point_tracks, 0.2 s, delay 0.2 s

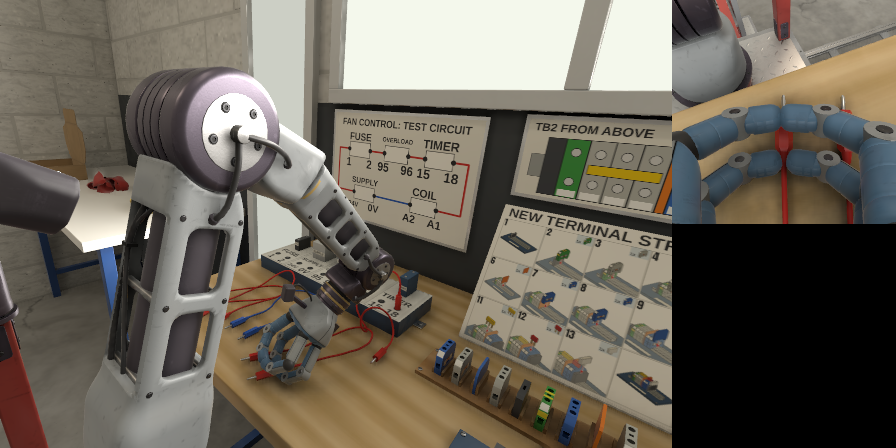R -117 250 590, -68 72 -11, -46 -30 84, 0, tips 18 -8 130, 18 5 130, -18 9 130, -18 -10 130. Base. Camera 1246, 5 -95 -32
0: (315.0, 315.9, 0.604)
1: (268.7, 372.1, 0.582)
2: (265.3, 364.5, 0.599)
3: (0.018, -0.008, 0.130)
4: (0.018, 0.005, 0.130)
5: (-0.018, 0.009, 0.130)
6: (-0.018, -0.010, 0.130)
base: (0.000, 0.000, 0.000)

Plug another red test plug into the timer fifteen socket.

0: (315.6, 308.7, 0.600)
1: (269.0, 365.0, 0.578)
2: (265.6, 357.6, 0.595)
3: (0.018, -0.004, 0.127)
4: (0.018, -0.003, 0.126)
5: (-0.018, 0.002, 0.127)
6: (-0.018, -0.003, 0.127)
